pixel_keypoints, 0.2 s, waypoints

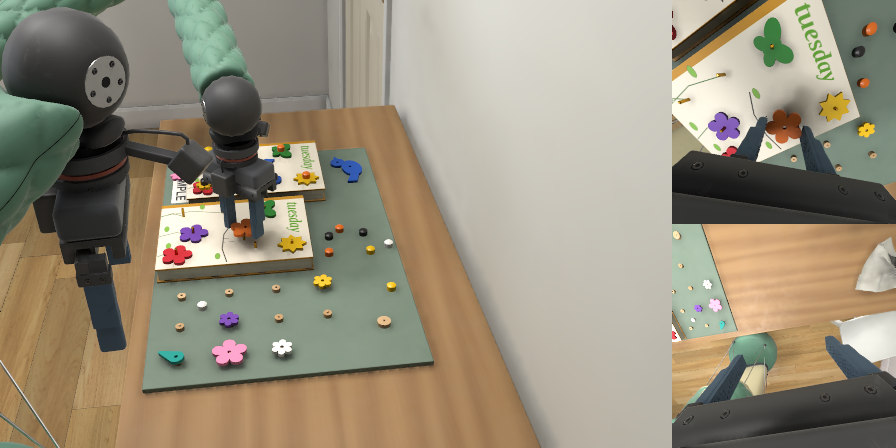R -195 59 688, 1 83 56, 18 55 -81, 110. L -148 1 1254, 2 83 56, 82 31 -48, 47. Camera 775, -1 -83 -56

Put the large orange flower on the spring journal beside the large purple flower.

R254424499283535499276673499 L388381530406485530383468528
